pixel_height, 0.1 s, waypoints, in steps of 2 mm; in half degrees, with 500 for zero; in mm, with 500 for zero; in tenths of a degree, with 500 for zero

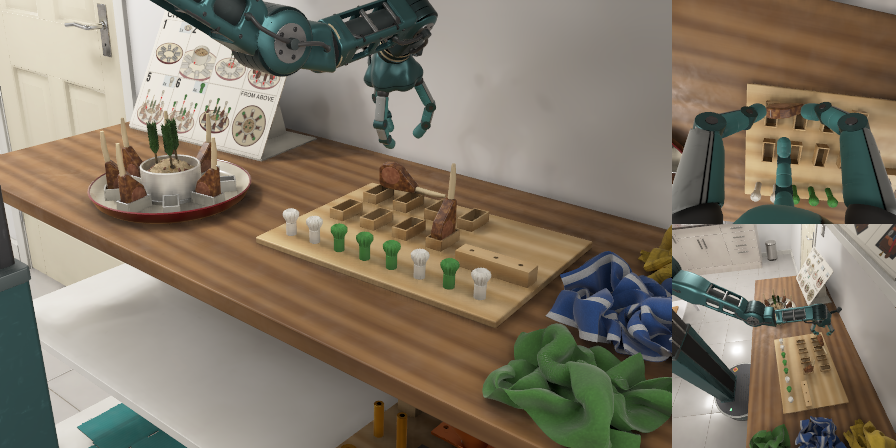R 107 419 1364, 12 98 18, 47 10 -88, 48, tips 0 -33 153, 28 16 153, -28 16 153. Base. Camera 1415, 0 40 92, 100 1 0

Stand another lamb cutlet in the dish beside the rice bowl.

R397150481500500499499t500500501i500500500m500500500 B500500500
